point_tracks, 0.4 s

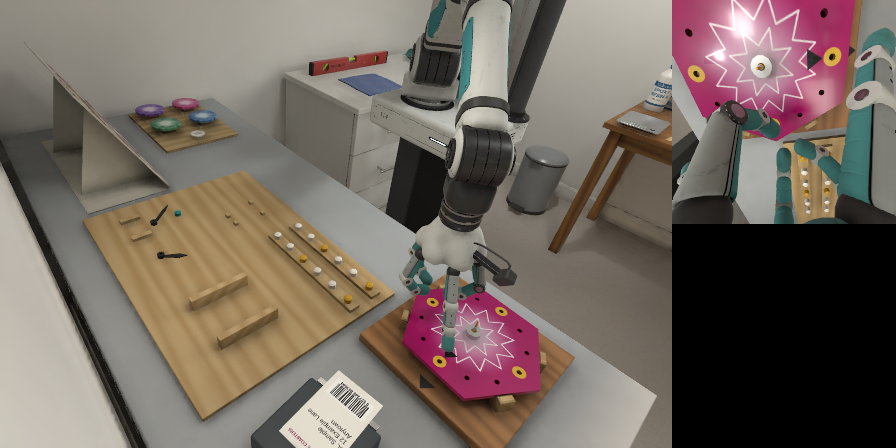R 166 113 679, -8 79 60, -93 -28 24, 24, tips 0 -20 133, 111 -36 131, 12 16 133, -12 16 133, -113 -36 129. Base. Camera 1378, 8 -79 -60
0: (452.4, 234.6, 0.607)
1: (447.0, 294.5, 0.673)
2: (421.0, 286.0, 0.684)
3: (0.000, -0.020, 0.133)
4: (0.111, -0.036, 0.131)
5: (0.012, 0.016, 0.133)
6: (-0.012, 0.016, 0.133)
7: (-0.113, -0.036, 0.129)
base: (0.000, 0.000, 0.000)

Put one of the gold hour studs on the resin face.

0: (434.4, 230.9, 0.622)
1: (430.8, 290.4, 0.688)
2: (406.0, 280.8, 0.702)
4: (0.113, -0.037, 0.129)
7: (-0.113, -0.037, 0.130)
